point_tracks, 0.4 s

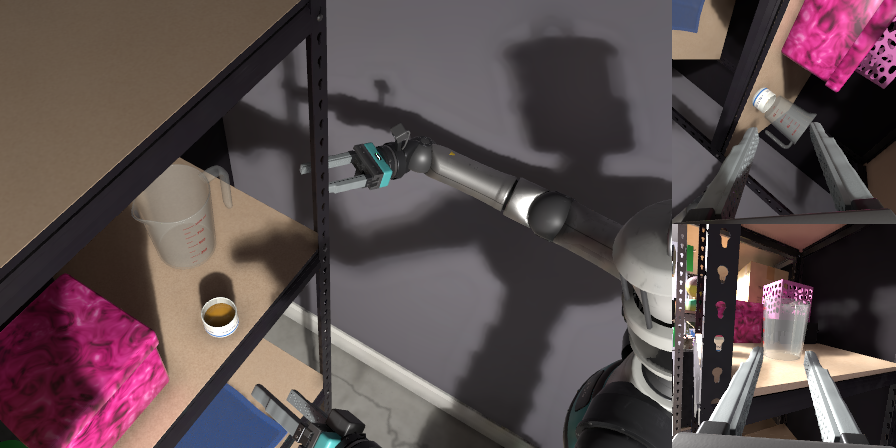R -39 -79 1289, -87 23 -43, -45 -72 53, 44. L -75 228 970, -63 -35 69, -64 -27 -72, 56. Camera 1044, 0 -59 -80
0: (371.1, 164.5, 1.341)
1: (320.6, 190.5, 1.272)
2: (304.9, 165.2, 1.306)
10: (335.6, 447.0, 0.887)
11: (257.7, 392.9, 0.942)
12: (297.5, 398.7, 0.997)

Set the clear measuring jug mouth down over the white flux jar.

0: (371.1, 164.3, 1.340)
1: (320.7, 190.3, 1.272)
2: (305.0, 165.0, 1.306)
10: (329.7, 459.3, 0.935)
11: (265.3, 386.7, 0.968)
12: (281.5, 400.8, 1.025)
